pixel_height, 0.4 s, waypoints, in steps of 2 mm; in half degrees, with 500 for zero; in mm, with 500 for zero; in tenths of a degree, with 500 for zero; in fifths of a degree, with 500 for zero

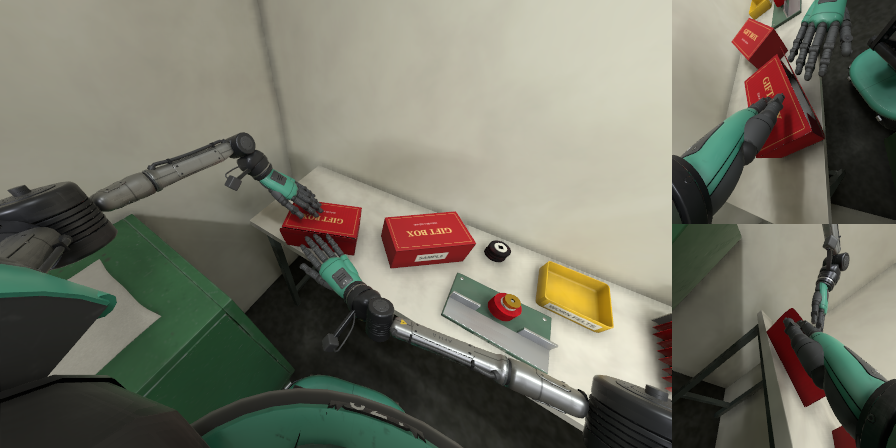R -34 550 306, -17 82 54, -60 -53 61, 29, tips 55 104 74, 27 143 97, 4 153 102, -17 145 98, -41 124 84. L -163 482 472, -15 99 3, -98 -15 8, 29, tips 56 -104 74, 26 -143 97, 1 -153 102, -18 -145 97, -40 -123 85. Base. Head 15 45. Camera 1354, -1 75 66, 100 2 0

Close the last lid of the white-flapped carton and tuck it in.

R327270402503500500499t500500500i500500501m501500500r499500500l501499501 L283214432499503507485i500500499m510514513r500500500l500500500 B500500500
